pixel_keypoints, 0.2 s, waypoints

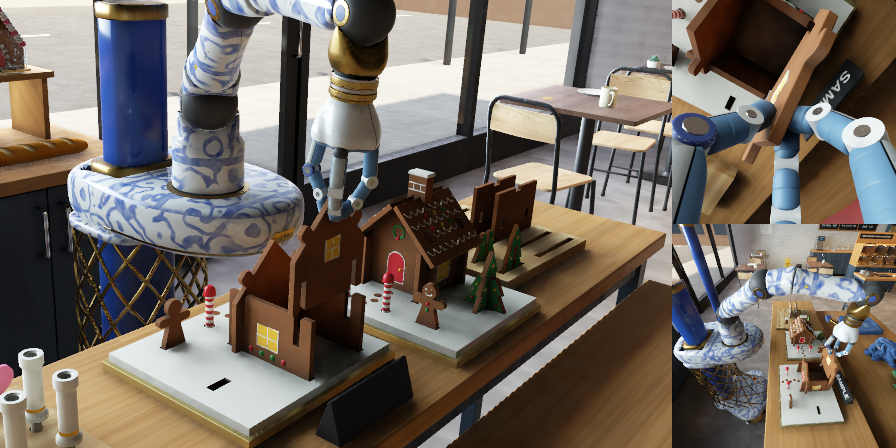R -1 -20 1045, -14 91 39, 78 34 -53, 5, tips 0 -15 147, 7 6 145, -5 6 146. Base. Camera 573, 6 -94 -33

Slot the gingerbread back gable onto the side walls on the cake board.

R509359504491486503503493505t500510495i492494495m509492494 B500500500
